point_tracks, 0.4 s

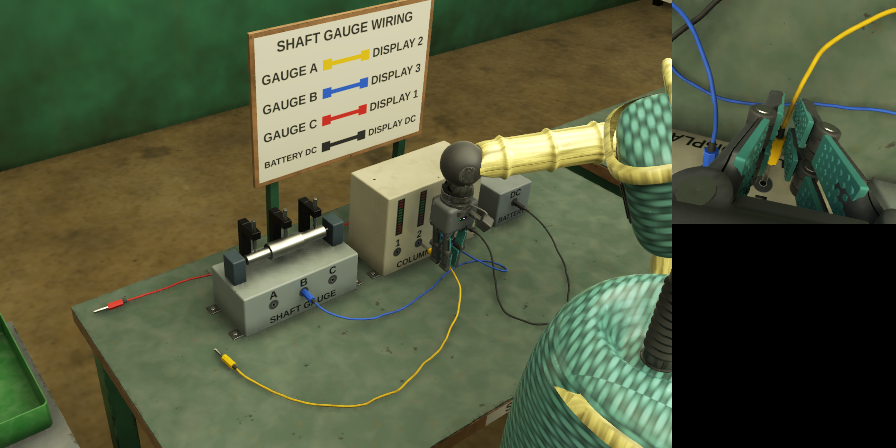R 229 68 1586, -6 80 60, -81 31 -50, 12. Base. Camera 1869, 2 -83 -56
0: (452.8, 209.4, 1.514)
1: (449.7, 253.0, 1.594)
2: (438.3, 258.2, 1.578)
base: (0.000, 0.000, 0.000)

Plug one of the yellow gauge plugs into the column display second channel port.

0: (448.9, 207.7, 1.522)
1: (443.6, 252.2, 1.599)
2: (436.6, 255.3, 1.589)
